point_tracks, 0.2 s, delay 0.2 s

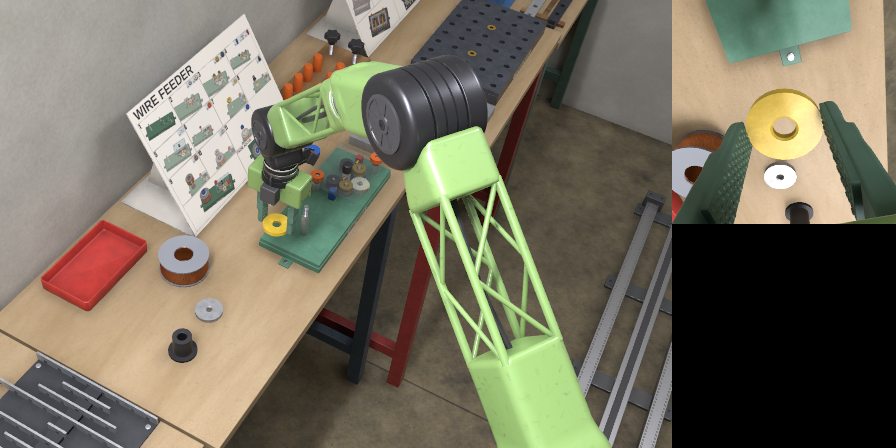R -115 -1 1675, -10 69 72, 88 40 -26, 52. Base. Camera 1352, 9 -69 -72
0: (278.9, 177.5, 1.588)
1: (259.8, 215.0, 1.684)
2: (292.0, 229.8, 1.665)
base: (0.000, 0.000, 0.000)

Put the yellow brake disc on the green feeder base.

0: (308.0, 150.6, 1.635)
1: (289.0, 191.8, 1.725)
2: (319.1, 199.1, 1.718)
